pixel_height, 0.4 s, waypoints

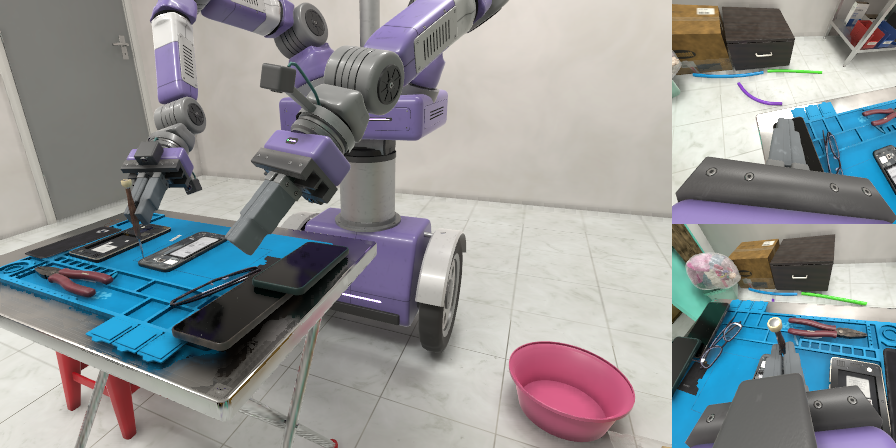R -311 190 581, -8 54 -84, -100 1 10, 7. L -98 151 372, -58 64 -50, -65 0 76, 0. Camera 272, -1 35 94, 100 4 0

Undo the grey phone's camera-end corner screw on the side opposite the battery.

R140214082500558501493 L243237121500500500501
